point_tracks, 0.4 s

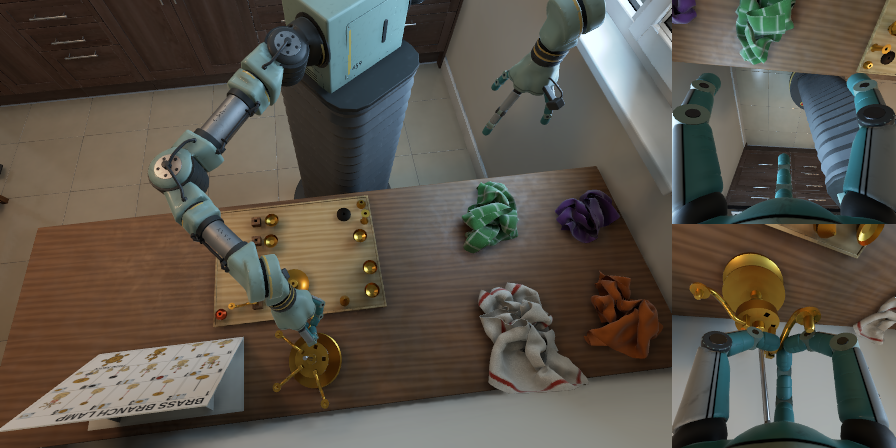R -54 244 761, 34 61 71, 92 -7 -38, 4, tips 0 -14 132, 7 4 132, -7 4 132. L 414 -269 774, 2 39 92, -75 61 -24, 142, tips 0 82 147, 71 -41 147, -71 -41 147. Base. Camera 1010, -2 -39 -92
0: (289.3, 304.6, 0.676)
1: (307.2, 326.6, 0.766)
2: (316.5, 327.1, 0.757)
3: (0.000, -0.014, 0.132)
4: (0.007, 0.004, 0.132)
5: (-0.007, 0.004, 0.132)
10: (536.3, 68.3, 0.663)
11: (487.0, 128.5, 0.754)
12: (529.3, 92.6, 0.793)
13: (0.000, 0.082, 0.147)
14: (0.071, -0.041, 0.147)
15: (-0.071, -0.041, 0.147)
base: (0.000, 0.000, 0.000)

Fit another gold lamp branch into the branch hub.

0: (295.4, 314.6, 0.698)
1: (312.8, 335.5, 0.786)
2: (320.1, 336.7, 0.778)
3: (0.000, -0.009, 0.130)
4: (0.006, 0.001, 0.130)
5: (-0.006, 0.001, 0.130)
10: (536.3, 68.2, 0.663)
11: (487.0, 128.5, 0.754)
12: (529.2, 92.6, 0.794)
